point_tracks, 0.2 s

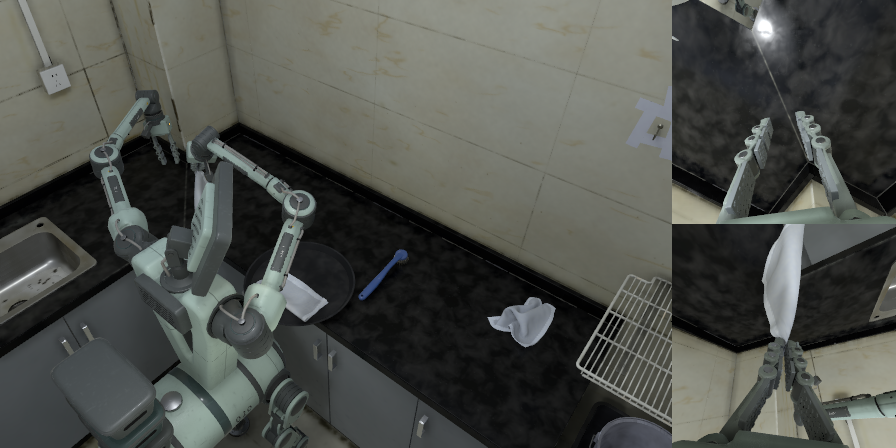R -442 -184 1682, -34 20 92, -93 4 -35, 3. L -616 -243 1956, 12 79 61, -99 9 9, 37. Camera 2027, -1 -74 -68
0: (200.1, 153.0, 1.572)
1: (199.9, 165.3, 1.686)
2: (192.5, 165.3, 1.678)
10: (158.2, 128.4, 1.884)
11: (161.3, 158.1, 1.959)
12: (176.2, 156.6, 1.954)

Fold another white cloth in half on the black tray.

0: (202.9, 161.3, 1.622)
1: (201.8, 174.3, 1.734)
2: (193.9, 174.0, 1.725)
10: (158.3, 128.4, 1.884)
11: (161.3, 158.1, 1.959)
12: (176.2, 156.6, 1.954)
